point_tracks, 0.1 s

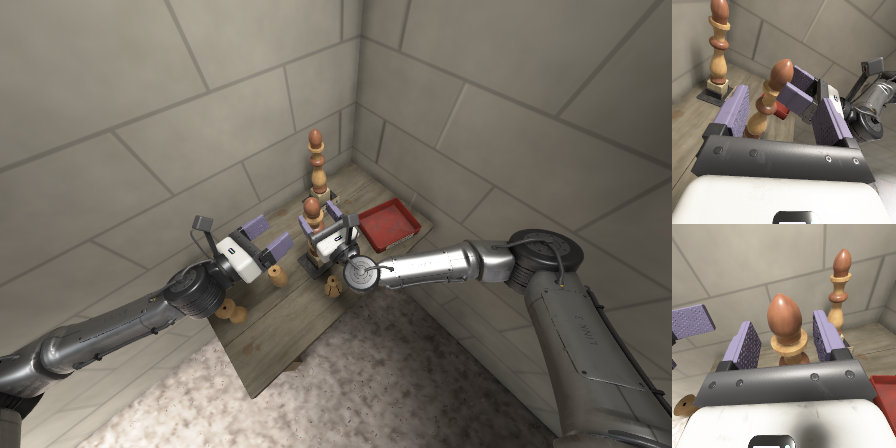R -45 -20 532, -57 -73 37, 82 -48 31, 66. L -134 17 477, 67 -60 44, 73 41 -55, 78. Base. Head -4 58. Camera 1467, 0 -53 -85
0: (345.5, 254.4, 0.488)
1: (300.4, 223.2, 0.519)
2: (331.0, 206.5, 0.546)
10: (222.2, 270.3, 0.424)
11: (286.4, 241.6, 0.450)
12: (259.6, 221.8, 0.504)
base: (0.000, 0.000, 0.000)
head: (-0.070, 1.012)

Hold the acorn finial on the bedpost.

0: (356.5, 272.7, 0.479)
1: (309.6, 240.7, 0.514)
2: (341.1, 222.4, 0.541)
10: (219.7, 261.9, 0.405)
11: (285.1, 228.7, 0.434)
12: (263.2, 225.1, 0.507)
